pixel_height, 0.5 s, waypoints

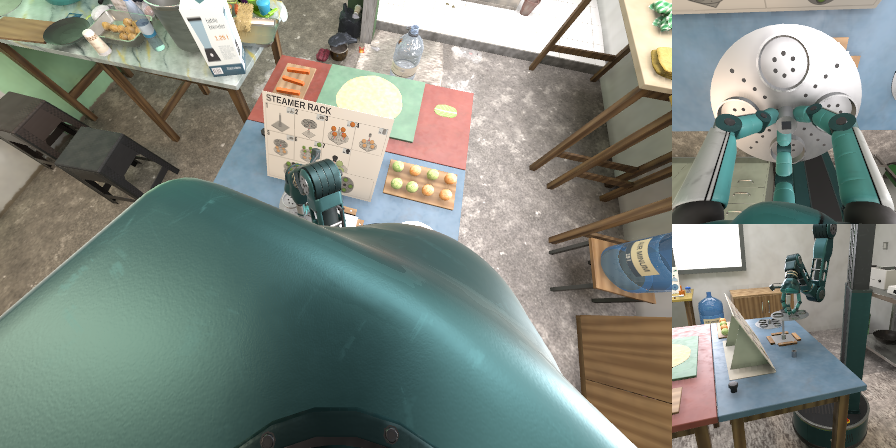R -79 608 288, -1 100 3, 68 2 -73, 17, tips 0 -16 152, 18 11 152, -12 7 152. Base. Head 37 70. Camera 793, 0 94 35, 100 0 0

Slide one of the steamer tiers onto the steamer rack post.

R335209168499500499485t500520489i474484483m524487483
